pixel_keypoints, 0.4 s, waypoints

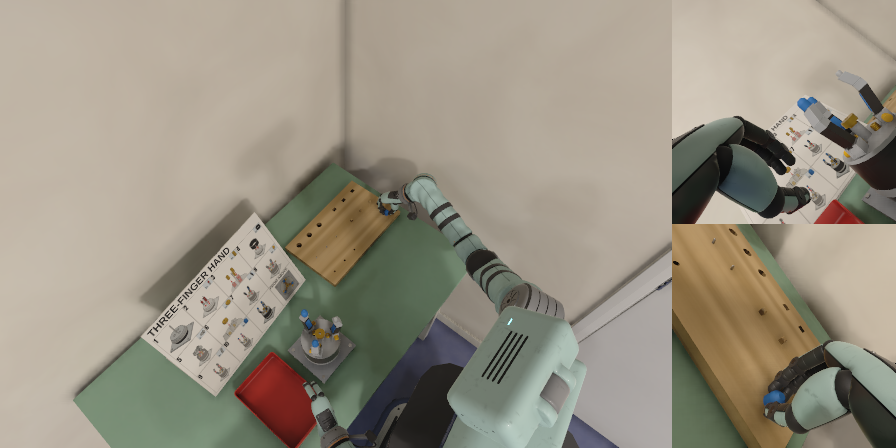R 172 -41 1501, 1 53 85, -90 -37 24, 7, tips 12 30 104, 20 50 106, 6 50 105. L -54 407 1081, -35 -12 93, 38 89 26, 24, tips 13 -21 104, 18 -58 105, 4 -58 105. Base. Camera 2086, -1 -53 -85

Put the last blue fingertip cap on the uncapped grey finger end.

R543472398542506406537504403t502510497i499494498m500494498 L493788500479757499474740501t500500500i500500501m500500500 B500500500
